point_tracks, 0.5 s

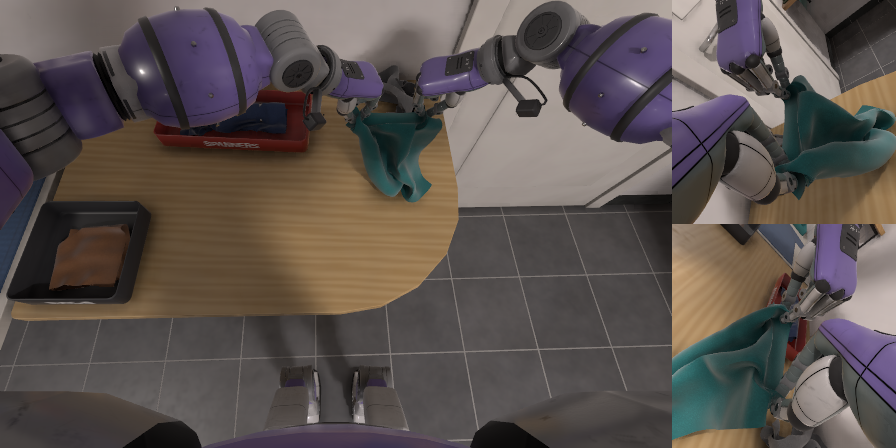R 167 -210 609, -3 18 98, -98 -19 1, 0, tips 14 38 123, 17 53 124, 7 45 62, -10 43 56. L 38 -197 603, -1 21 98, -92 39 -9, 0, tips 14 -40 124, 16 -55 125, 7 -45 62, -10 -44 56. Base. Head 0 66. Camera 639, 0 -41 -91
0: (448.8, 68.9, 0.491)
1: (430.3, 111.1, 0.609)
2: (419.7, 109.1, 0.609)
3: (0.014, 0.038, 0.123)
4: (0.017, 0.053, 0.124)
5: (0.007, 0.045, 0.062)
6: (-0.010, 0.043, 0.056)
10: (361.6, 72.5, 0.485)
11: (350.7, 117.6, 0.602)
12: (360.6, 113.7, 0.604)
13: (0.014, -0.040, 0.124)
14: (0.016, -0.055, 0.125)
15: (0.007, -0.045, 0.062)
16: (-0.010, -0.044, 0.056)
base: (0.000, 0.000, 0.000)
head: (-0.001, 1.153)

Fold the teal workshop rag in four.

0: (455.3, 53.1, 0.431)
1: (431.1, 109.3, 0.547)
2: (419.4, 107.2, 0.547)
3: (0.017, 0.052, 0.118)
4: (0.019, 0.039, 0.118)
5: (0.007, 0.045, 0.063)
10: (343.9, 58.8, 0.429)
11: (339.6, 115.4, 0.543)
12: (351.1, 111.8, 0.544)
13: (0.017, -0.055, 0.118)
14: (0.019, -0.039, 0.118)
15: (0.007, -0.044, 0.063)
16: (-0.010, -0.043, 0.056)
head: (-0.001, 1.150)
